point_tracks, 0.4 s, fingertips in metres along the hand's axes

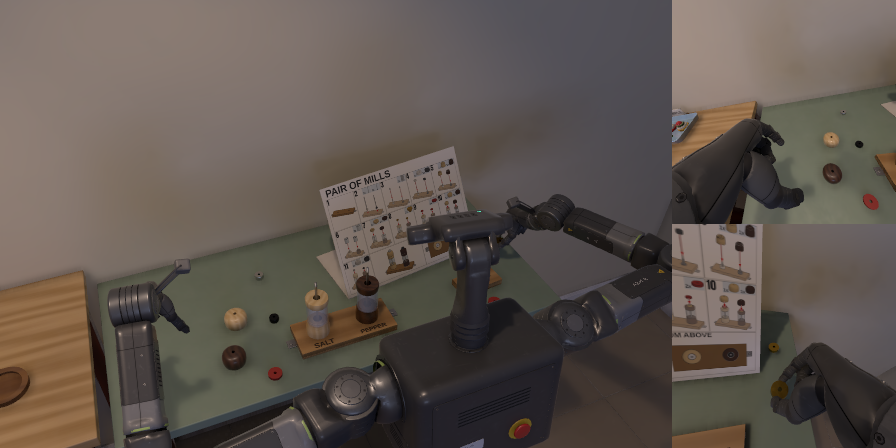R 455 41 1672, -37 71 59, 3 -63 78, 12, tips 15 26 124, 15 61 126, 7 44 65, -9 41 58, -21 41 53. L -328 185 1225, 33 56 76, 62 48 -62, 48, tips 15 -4 124, 15 -89 125, 7 -44 74, -10 -40 66, -22 -39 60. Base. Camera 1164, -2 -78 -63
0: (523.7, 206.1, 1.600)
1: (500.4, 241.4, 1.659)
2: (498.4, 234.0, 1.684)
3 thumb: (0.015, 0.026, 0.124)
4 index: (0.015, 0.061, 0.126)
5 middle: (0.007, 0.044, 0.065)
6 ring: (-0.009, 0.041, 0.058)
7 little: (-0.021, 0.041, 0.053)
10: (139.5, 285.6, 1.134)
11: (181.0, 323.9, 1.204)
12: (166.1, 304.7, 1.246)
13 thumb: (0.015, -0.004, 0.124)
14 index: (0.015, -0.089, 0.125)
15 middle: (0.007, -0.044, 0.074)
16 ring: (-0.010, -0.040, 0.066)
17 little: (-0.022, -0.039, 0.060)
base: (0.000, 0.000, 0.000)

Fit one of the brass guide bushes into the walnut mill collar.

0: (502.5, 198.7, 1.528)
1: (478.7, 234.5, 1.592)
2: (477.5, 229.7, 1.607)
3 thumb: (0.016, 0.040, 0.120)
4 index: (0.018, 0.045, 0.121)
5 middle: (0.007, 0.045, 0.063)
6 ring: (-0.010, 0.043, 0.056)
7 little: (-0.021, 0.041, 0.051)
10: (139.4, 285.7, 1.134)
11: (180.9, 323.9, 1.204)
12: (166.1, 304.8, 1.246)
17 little: (-0.021, -0.039, 0.059)
